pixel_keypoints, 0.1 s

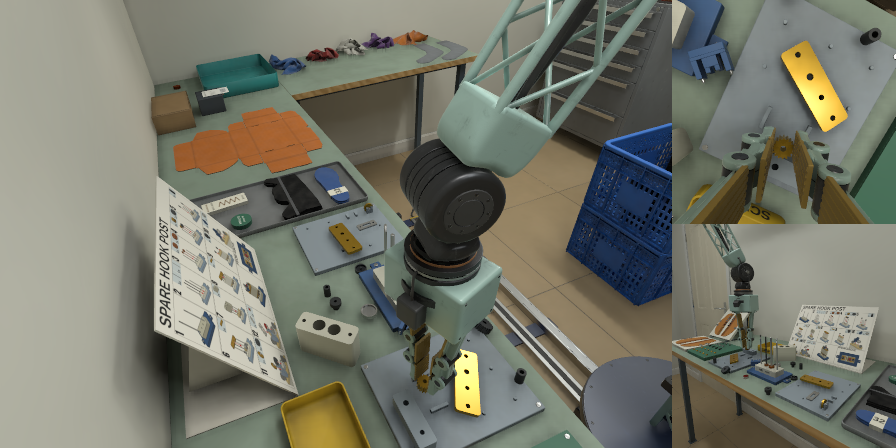R 145 231 626, 8 79 61, 63 43 -64, 22. Base. Camera 647, -8 -79 -61

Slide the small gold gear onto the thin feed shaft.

R589590518575660511595677523 B500500500
